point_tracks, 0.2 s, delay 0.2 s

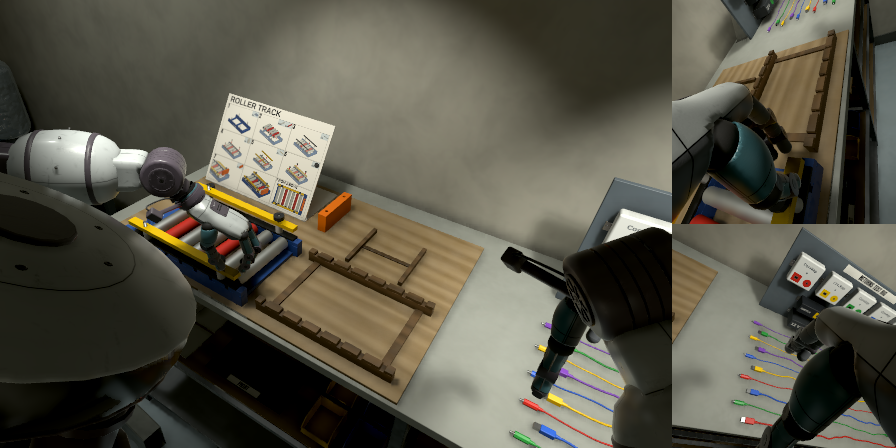R 314 177 593, -6 81 59, 72 -38 59, 119, tips 21 -14 152, 30 130 154, 6 130 155. L -240 90 987, -6 81 59, -100 -2 -8, 28, tips 24 -37 152, 30 -85 154, 6 -86 154. Base. Camera 795, 6 -81 -59
0: (600.8, 290.0, 0.522)
1: (541.9, 382.8, 0.552)
2: (583.3, 326.2, 0.634)
3: (0.021, -0.014, 0.152)
4: (0.030, 0.130, 0.154)
5: (0.006, 0.130, 0.155)
10: (224.9, 219.5, 0.917)
11: (218.8, 262.1, 0.985)
12: (240.4, 262.4, 0.989)
13: (0.024, -0.037, 0.152)
14: (0.030, -0.085, 0.154)
15: (0.006, -0.086, 0.154)
base: (0.000, 0.000, 0.000)

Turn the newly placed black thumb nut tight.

0: (600.0, 289.4, 0.524)
1: (541.5, 382.0, 0.554)
2: (582.8, 325.7, 0.635)
10: (221.2, 211.4, 0.942)
11: (213.6, 253.6, 1.010)
12: (238.4, 253.9, 1.014)
13: (0.020, -0.028, 0.154)
15: (0.006, -0.086, 0.155)
